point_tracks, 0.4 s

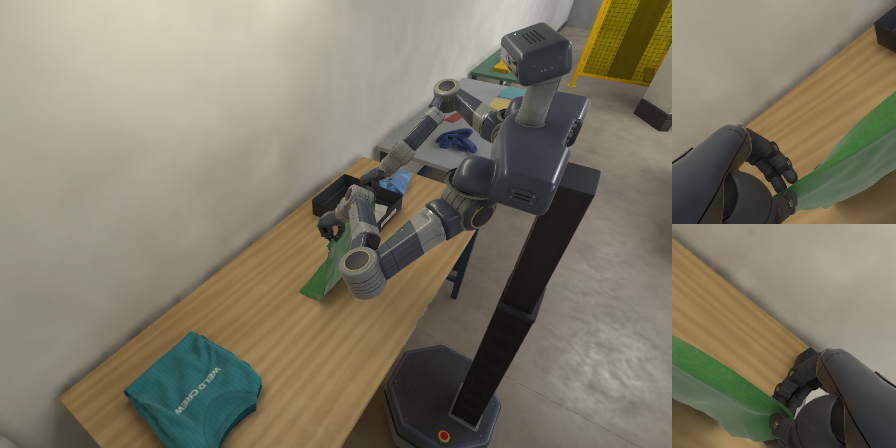R 128 -99 1409, 6 79 61, -83 -31 47, 0, tips 16 41 123, 24 57 125, 6 55 124, -10 43 56, -22 42 51. L -5 47 1272, 6 79 61, 82 30 -48, 4, tips 14 -40 122, 23 -60 125, 6 -57 125, -10 -43 56, -22 -42 51. Base. Camera 1987, 0 -77 -64
0: (369.0, 169.0, 1.335)
1: (371.3, 197.6, 1.404)
2: (366.7, 196.1, 1.413)
3: (0.016, 0.041, 0.123)
4: (0.024, 0.057, 0.125)
5: (0.006, 0.055, 0.124)
6: (-0.010, 0.043, 0.056)
7: (-0.022, 0.042, 0.051)
10: (331.0, 208.2, 1.198)
11: (336.4, 237.9, 1.266)
12: (330.7, 235.7, 1.277)
13: (0.014, -0.040, 0.122)
14: (0.023, -0.060, 0.125)
15: (0.006, -0.057, 0.125)
16: (-0.010, -0.043, 0.056)
17: (-0.022, -0.042, 0.051)
base: (0.000, 0.000, 0.000)

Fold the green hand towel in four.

0: (380.6, 183.7, 1.342)
1: (383.7, 211.7, 1.407)
2: (378.9, 210.4, 1.418)
3: (0.017, 0.053, 0.118)
4: (0.022, 0.049, 0.122)
5: (0.006, 0.050, 0.122)
7: (-0.021, 0.041, 0.051)
10: (344.0, 224.5, 1.205)
11: (349.5, 253.5, 1.270)
12: (344.6, 251.7, 1.280)
13: (0.017, -0.051, 0.118)
14: (0.022, -0.052, 0.122)
15: (0.006, -0.051, 0.121)
16: (-0.010, -0.042, 0.056)
17: (-0.021, -0.041, 0.052)
